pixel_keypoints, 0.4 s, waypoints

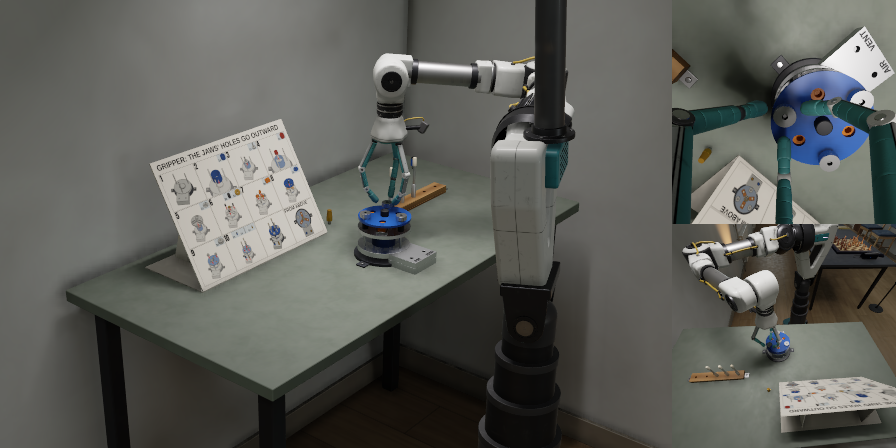R 121 -63 2447, -1 92 40, -37 37 -85, 39, tips 0 -26 200, 22 13 200, -22 13 200. Base. Camera 1043, 1 -92 -40

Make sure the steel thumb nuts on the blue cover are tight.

R551394502t500500500i500500500m499499500 B500500500
